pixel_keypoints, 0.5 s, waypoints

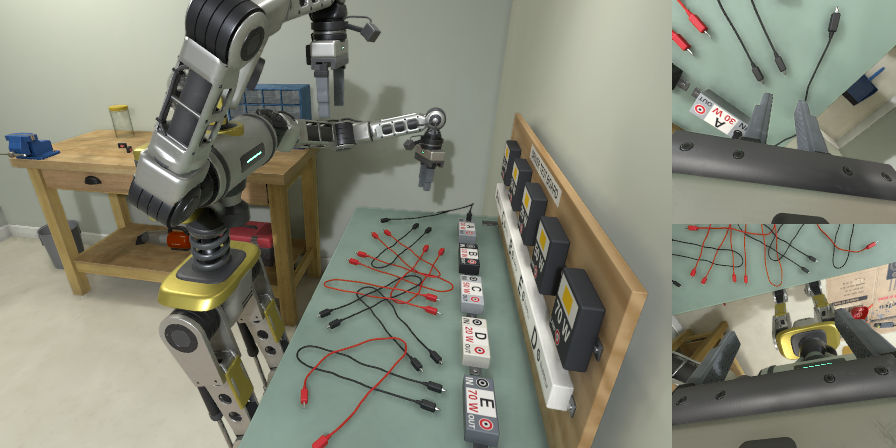R -8 -240 837, 3 90 44, -24 44 -87, 110. L 282 -124 1324, -7 92 39, -24 -39 89, 27. Base. Camera 1474, -3 -90 -44

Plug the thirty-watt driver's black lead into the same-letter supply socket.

R493225500 L583400550562445533568452535
